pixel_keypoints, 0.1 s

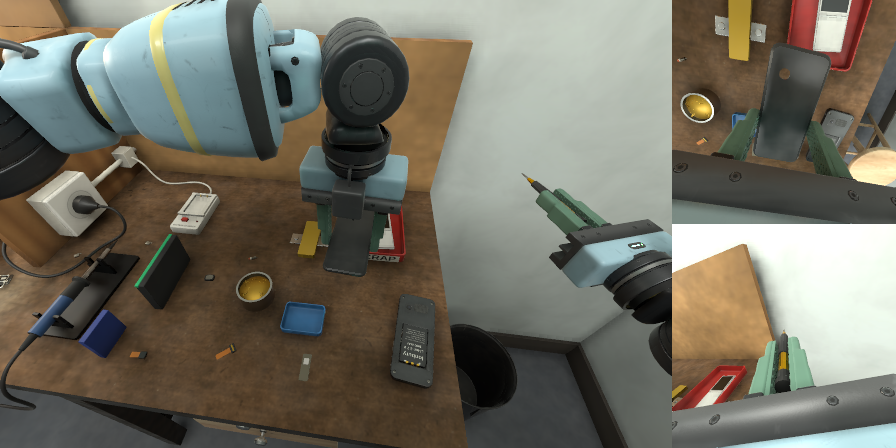R 304 -33 409, -21 -69 69, 98 -14 16, 12. L 20 18 397, 0 70 71, 98 15 -14, 55. Base. Head 8 45. Camera 410, 0 -71 -71

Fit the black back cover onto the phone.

R793565500709464502722462498 L559434423571554440521541441
